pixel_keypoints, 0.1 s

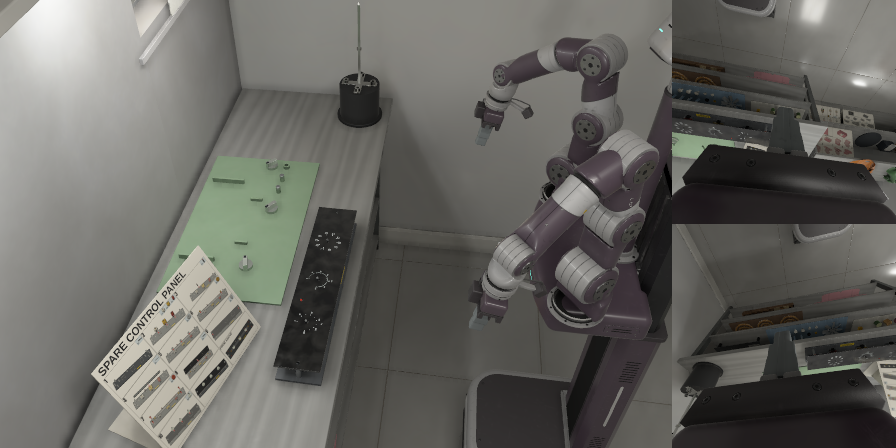R 411 -237 1917, -17 69 70, -16 69 -71, 0. L 301 212 1445, -18 68 71, -17 69 -71, 0. Base. Camera 2309, -3 -72 -69

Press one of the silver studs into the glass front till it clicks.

R657322500643371500643377500 L658595500 B500500500
